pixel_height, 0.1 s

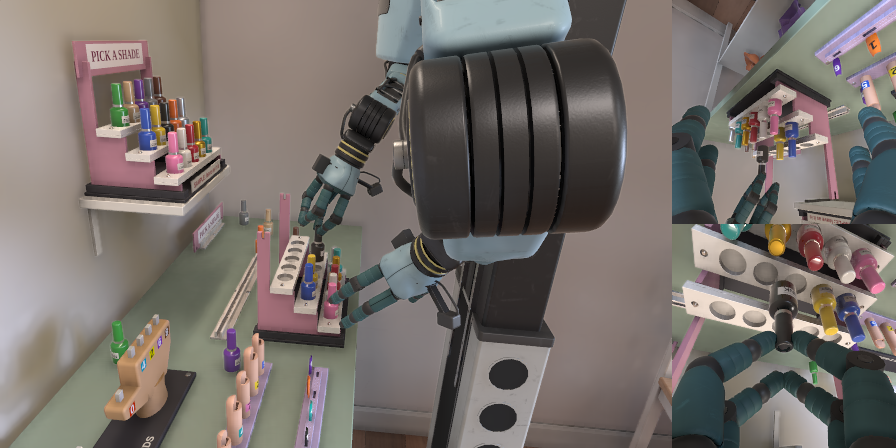R -27 329 813, -45 88 -13, 30 1 -95, 8, tips 19 -12 130, 19 12 130, -19 5 128, -19 -6 128. L 83 358 605, -38 77 52, -81 0 -59, 112, tips 19 66 131, 19 -66 131, -19 -66 131, -19 66 131. Base. Camera 511, 2 37 93, 100 -6 0

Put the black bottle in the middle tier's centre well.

R306236163499483500492t500514494i500478489m500486492r500514492 L376296153t500500500i500501500m500501500r500500500 B500500500
